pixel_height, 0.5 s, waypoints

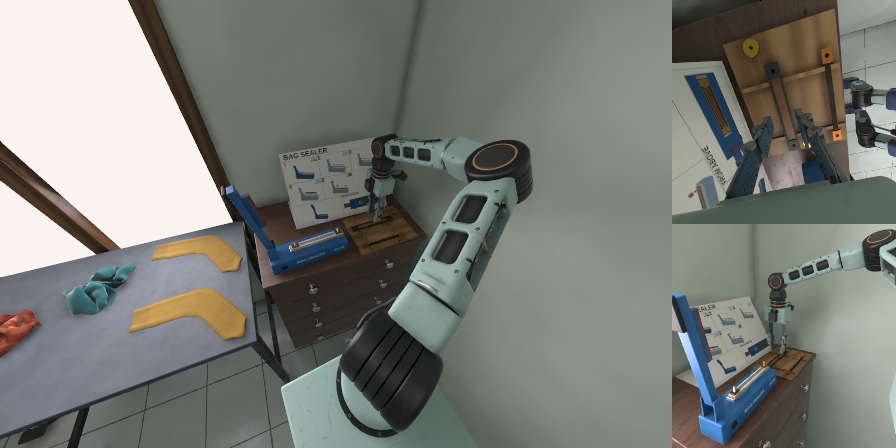R 152 610 647, 0 100 1, 37 1 -93, 40. Base. Camera 688, 0 72 69, 100 0 0

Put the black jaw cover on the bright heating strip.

R372219037500501500500
